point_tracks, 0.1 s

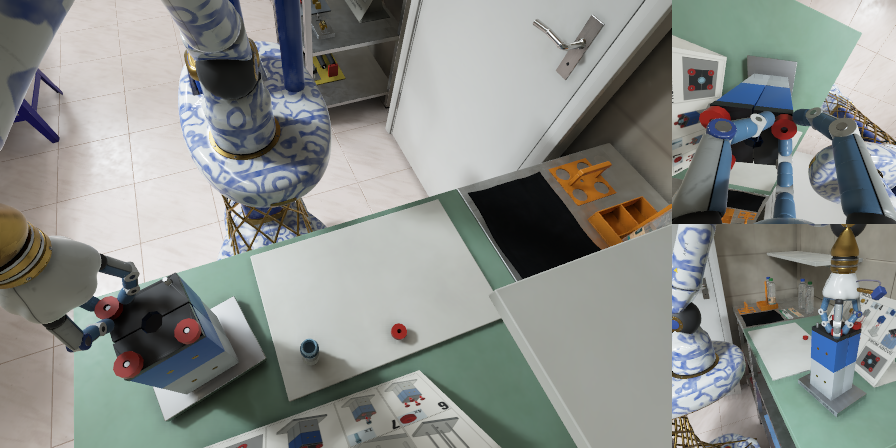R -292 106 452, -3 50 87, -17 -86 49, 27, tips 0 -21 146, 20 9 147, -18 12 147. Base. Camera 1535, 3 -50 -87
0: (39.9, 270.6, 0.348)
1: (102.4, 325.0, 0.441)
2: (107.9, 289.3, 0.464)
3: (0.000, -0.021, 0.146)
4: (0.020, 0.009, 0.147)
5: (-0.018, 0.012, 0.147)
base: (0.000, 0.000, 0.000)

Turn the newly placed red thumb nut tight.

0: (40.3, 270.8, 0.349)
1: (102.4, 326.8, 0.440)
2: (108.4, 288.0, 0.465)
3: (0.000, -0.024, 0.146)
4: (0.021, 0.011, 0.147)
5: (-0.020, 0.013, 0.147)
